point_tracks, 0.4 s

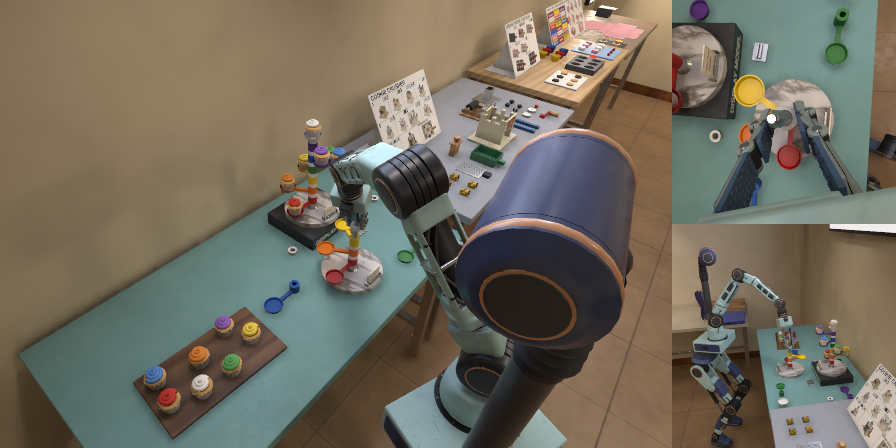R 58 -7 1227, 12 44 89, 93 26 -25, 29. Base. Camera 996, 4 -76 -64
0: (351.5, 200.9, 1.120)
1: (347.1, 218.5, 1.233)
2: (362.9, 222.9, 1.221)
base: (0.000, 0.000, 0.000)

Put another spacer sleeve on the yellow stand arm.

0: (350.8, 210.6, 1.142)
1: (350.9, 228.2, 1.252)
2: (357.4, 230.1, 1.247)
